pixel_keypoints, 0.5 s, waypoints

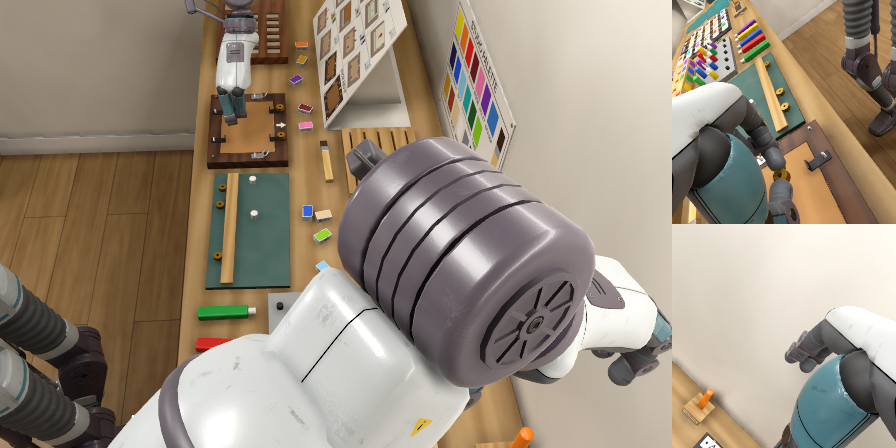R 146 114 497, -4 64 76, 94 -24 25, 119, tips 21 -14 152, 30 130 154, 6 130 155. L -209 -225 1386, -3 66 75, -6 -75 66, 2, tips 24 -43 133, 27 -74 134, 9 -56 80. Base. Camera 988, 4 -64 -76

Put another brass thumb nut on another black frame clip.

R747589499 L383251542388317538388324542t500497499i501501498m500501499 B500500500
